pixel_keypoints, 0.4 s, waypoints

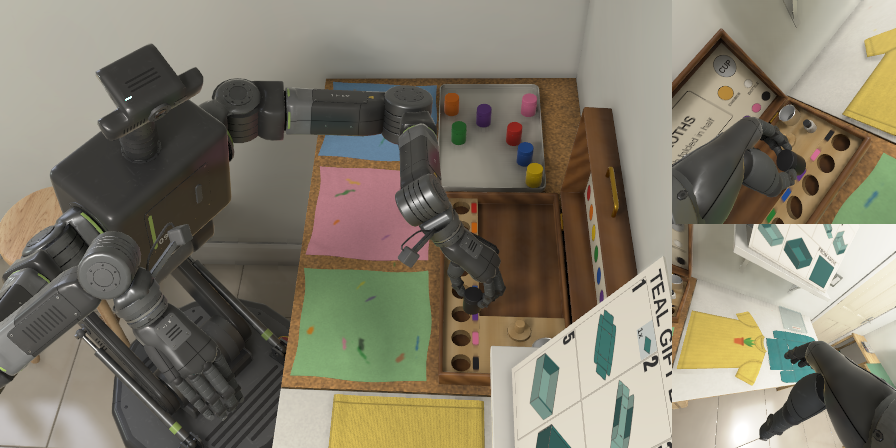R -184 214 1240, 8 63 77, 77 45 -45, 96, tips 15 -12 123, 21 106 124, 4 106 125, -13 107 122, -28 104 102. L 245 127 1585, 8 64 77, -89 -30 34, 25, tips 14 -27 124, 24 -67 125, 6 -67 125, -10 -42 56, -22 -42 50. Base. Camera 1433, -8 -64 -77

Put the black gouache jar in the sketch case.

R351657500 L628610475618663475633674478t503479493i498513496m500511496r500500500l500500500 B500500500
